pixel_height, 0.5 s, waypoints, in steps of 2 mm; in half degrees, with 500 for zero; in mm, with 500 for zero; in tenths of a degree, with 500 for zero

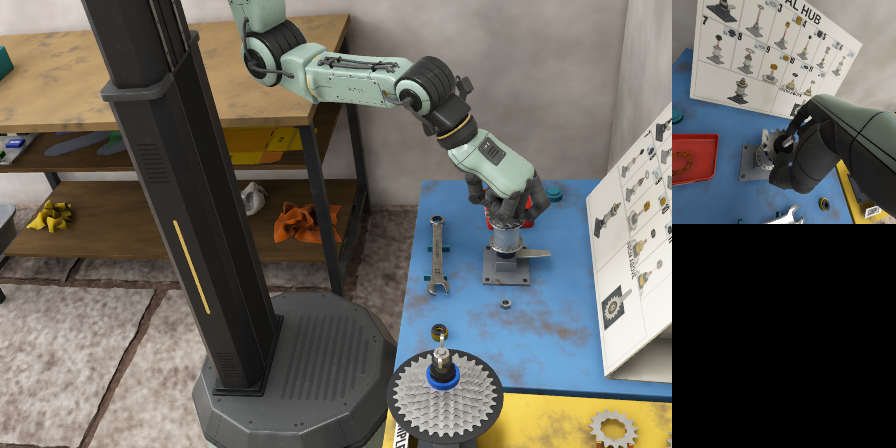R 175 739 902, 1 99 10, 80 5 -60, 19, tips 22 32 128, 22 86 130, 8 54 75, -14 51 68. Base. Camera 1679, -9 62 78, 99 14 0

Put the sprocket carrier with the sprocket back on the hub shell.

R503200484500500500502t500497500i500501500m500499505r500498504 B500500500
